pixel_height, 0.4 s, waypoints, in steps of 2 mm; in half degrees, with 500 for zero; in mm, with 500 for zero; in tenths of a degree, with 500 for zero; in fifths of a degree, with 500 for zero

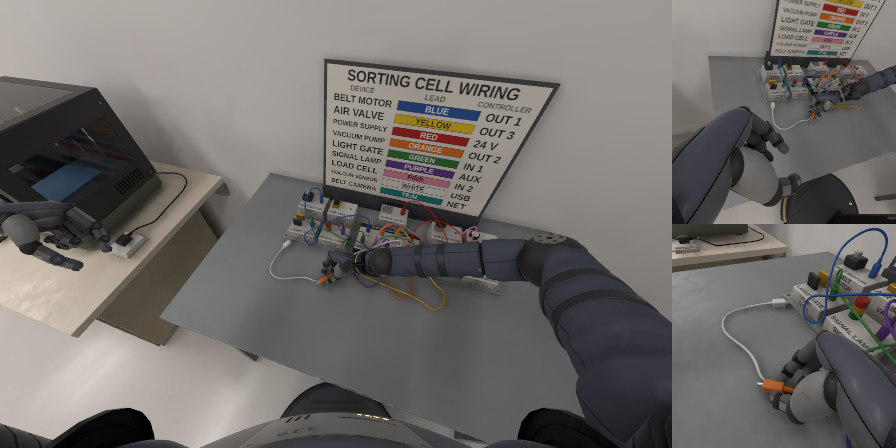R -30 677 345, -47 85 -25, -46 1 89, 1, tips 15 34 124, 16 57 125, 7 44 66, -10 40 58, -21 40 53. L -410 339 215, 64 65 -41, -35 -23 -91, 16, tips 15 -25 124, 15 -68 125, 7 -43 74, -10 -40 66, -22 -39 59. Base. Head 0 50. Camera 1496, 0 77 64, 100 0 0

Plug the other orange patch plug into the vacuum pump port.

R337262441508493497499t501515495i502487495m500500497r500501498l500500499 L088253578500500500501t500500500i500500500m500500500r500500500l501500499 B500500500
